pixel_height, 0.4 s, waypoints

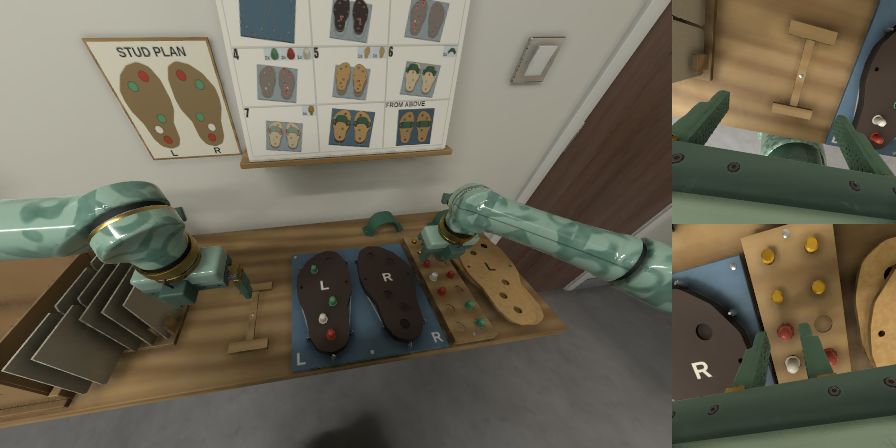R 246 455 373, -4 97 25, 99 0 14, 32. L -222 369 210, -1 99 14, 99 -1 15, 110. Base. Head 0 43. Camera 508, 0 68 74, 100 0 0

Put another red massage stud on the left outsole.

R427260031501501500500 L213295138499500500501 B500500500 E495502
